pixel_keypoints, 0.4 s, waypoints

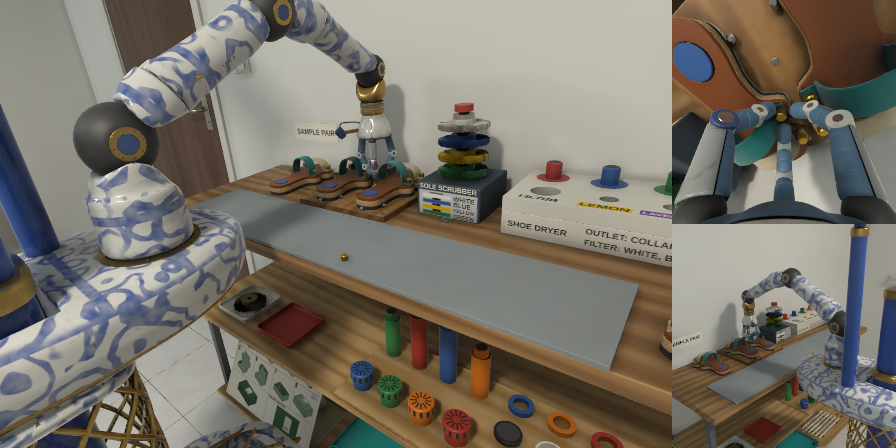R 107 -141 1054, 11 91 40, 21 -42 88, 22, tips 0 -20 147, 15 8 146, -17 10 147. Base. Camera 370, -10 -91 -40

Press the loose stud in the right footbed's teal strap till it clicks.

R537345498539415504541411491t500509500i495498502m508495500
